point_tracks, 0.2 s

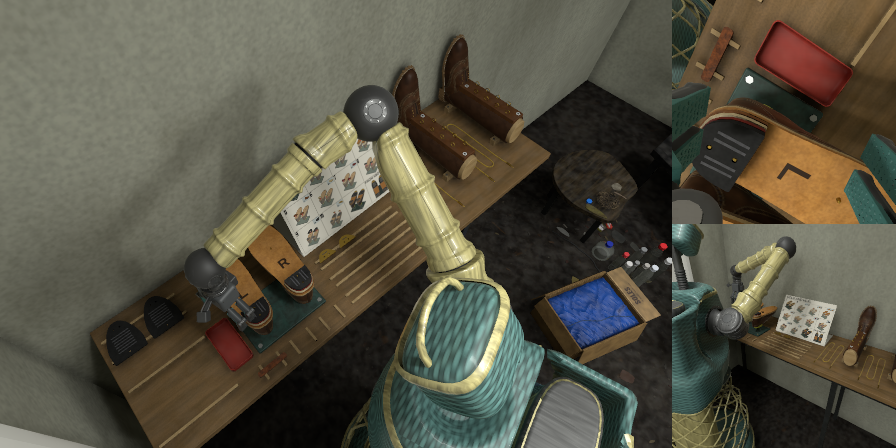R -274 220 1158, 3 55 84, -82 -47 33, 109. Base. Camera 1299, -3 -54 -84
0: (216.8, 289.1, 1.057)
1: (247.4, 322.5, 1.136)
2: (209.9, 295.7, 1.179)
base: (0.000, 0.000, 0.000)

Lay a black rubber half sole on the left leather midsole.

0: (198.3, 293.6, 1.066)
1: (232.1, 323.1, 1.150)
2: (190.6, 302.8, 1.183)
